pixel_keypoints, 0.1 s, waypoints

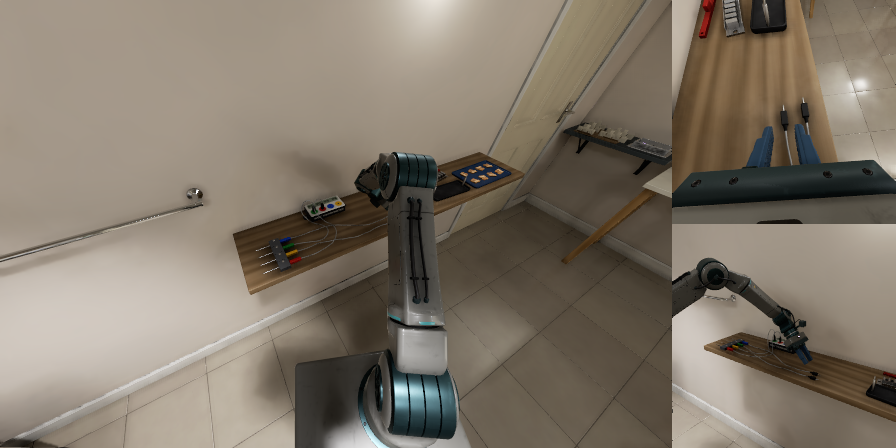R 236 -78 971, 57 34 75, 44 64 -63, 28. Base. Camera 686, 0 -71 -70

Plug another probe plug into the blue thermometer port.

R542459516551470514557480514 B500500500
